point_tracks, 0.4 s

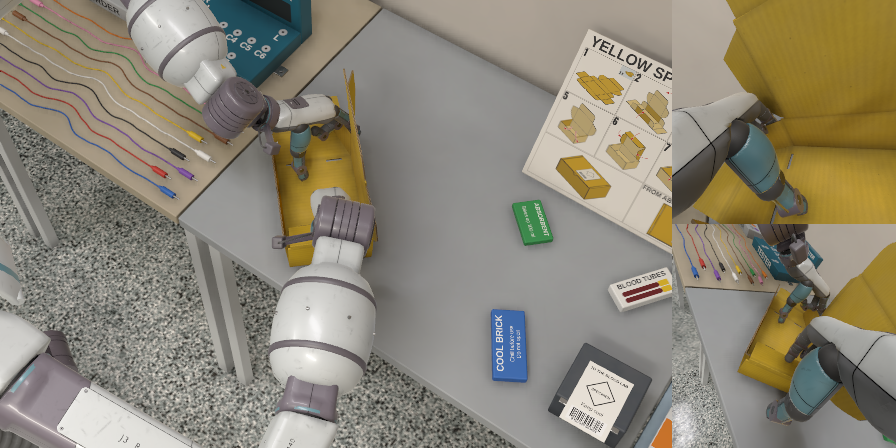R -13 36 1651, 1 57 82, -4 -82 57, 50, tips 21 10 154, 22 107 155, 8 54 93. L -12 -142 1814, 30 55 78, -75 64 -16, 78, tips 22 11 151, 22 -121 155, 8 -54 93. Base. Camera 1483, 0 -54 -84
0: (326.5, 203.0, 1.553)
1: (328.3, 260.3, 1.631)
2: (326.9, 226.8, 1.671)
3: (0.021, 0.010, 0.154)
4: (0.022, 0.107, 0.155)
5: (0.008, 0.054, 0.093)
10: (308.5, 108.7, 1.720)
11: (309.4, 165.1, 1.806)
12: (348.0, 132.9, 1.821)
13: (0.022, 0.011, 0.151)
14: (0.022, -0.121, 0.155)
15: (0.008, -0.054, 0.093)
base: (0.000, 0.000, 0.000)

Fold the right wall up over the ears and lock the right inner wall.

0: (325.8, 212.3, 1.554)
1: (328.1, 261.8, 1.644)
2: (324.4, 231.6, 1.674)
3: (0.021, 0.018, 0.154)
4: (0.021, 0.099, 0.155)
5: (0.009, 0.054, 0.092)
10: (308.9, 115.6, 1.733)
11: (313.1, 167.9, 1.822)
12: (345.8, 140.5, 1.834)
13: (0.019, 0.008, 0.152)
14: (0.022, -0.111, 0.157)
15: (0.008, -0.056, 0.094)
